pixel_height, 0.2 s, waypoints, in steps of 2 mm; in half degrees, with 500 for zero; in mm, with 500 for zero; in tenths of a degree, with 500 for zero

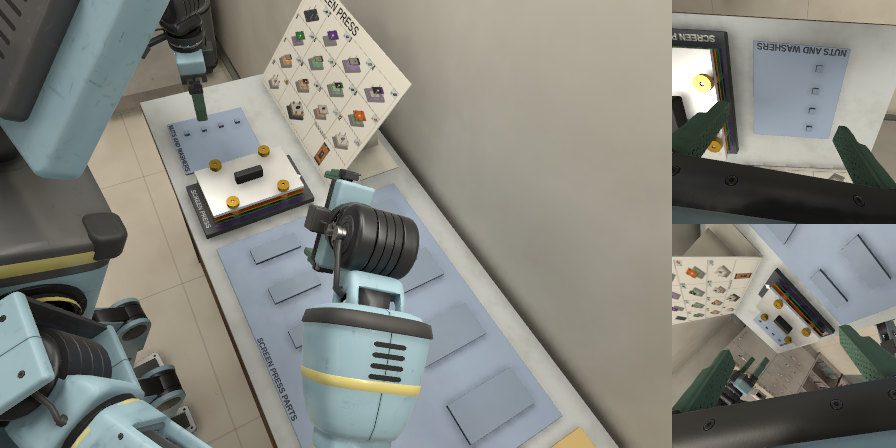R 36 530 364, -22 73 65, -20 62 -76, 110. L -224 626 712, 1 100 0, -30 1 95, 110. Base. Camera 1631, 9 83 55, 99 -10 0

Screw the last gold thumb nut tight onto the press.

done
